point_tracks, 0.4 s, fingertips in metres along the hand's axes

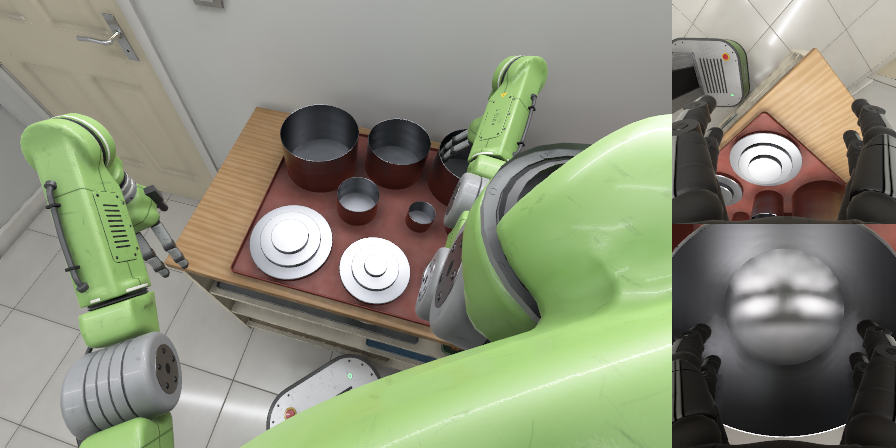R 362 -162 837, 0 50 87, -96 -23 13, 126, tips 19 -78 144, 18 78 144, -18 78 145, -18 -78 145. L -347 26 630, 0 50 87, -50 -75 43, 126, tips 18 74 147, 18 -74 147, -18 -74 147, -18 74 147. Base. Head -30 60. Camera 740, 0 -50 -87
0: (489.7, 128.2, 0.733)
1: (499.0, 167.9, 0.827)
2: (443.0, 156.9, 0.847)
3 thumb: (0.019, -0.078, 0.144)
4 index: (0.018, 0.078, 0.144)
5 middle: (-0.018, 0.078, 0.145)
6 ring: (-0.018, -0.078, 0.145)
10: (128.1, 203.0, 0.526)
11: (153.3, 209.5, 0.661)
12: (172.2, 265.7, 0.598)
13 thumb: (0.018, 0.074, 0.147)
14 index: (0.018, -0.074, 0.147)
15 middle: (-0.018, -0.074, 0.147)
16 ring: (-0.018, 0.074, 0.147)
base: (0.000, 0.000, 0.000)
head: (-0.523, 1.048)

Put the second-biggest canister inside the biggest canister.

0: (489.7, 128.8, 0.734)
1: (499.0, 168.4, 0.828)
2: (443.0, 157.4, 0.848)
3 thumb: (0.019, -0.081, 0.143)
4 index: (0.018, 0.081, 0.143)
5 middle: (-0.018, 0.082, 0.143)
6 ring: (-0.018, -0.081, 0.143)
10: (128.0, 203.1, 0.525)
11: (153.3, 209.6, 0.661)
12: (172.1, 265.8, 0.598)
